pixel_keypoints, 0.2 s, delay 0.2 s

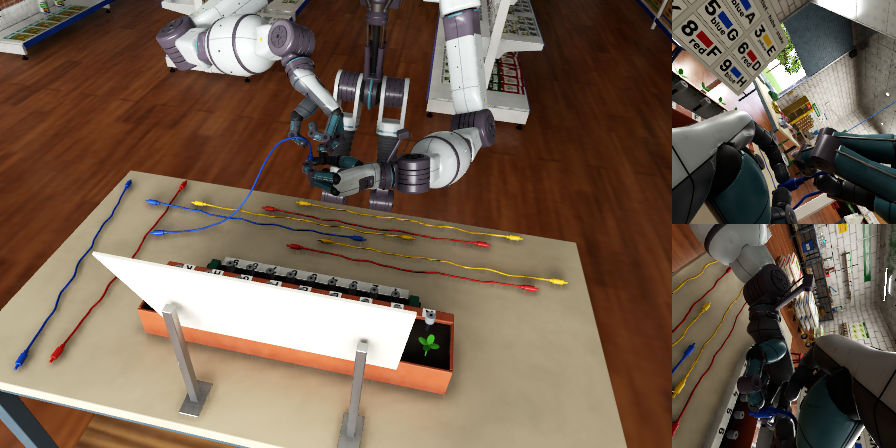R -60 -169 1078, -31 95 6, 89 31 -32, 12, tips 24 36 133, 26 82 135, 8 54 93. L -66 -139 1108, -89 -32 31, 45 -59 67, 0, tips 24 -44 133, 31 -68 136, 9 -56 79. Base. Camera 861, 4 -75 -66

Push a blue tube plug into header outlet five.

R488330522468401509477405511t500500500i500500500m500500500 L517432500474406502468414498t503486493i499513492m500500500 B500500500
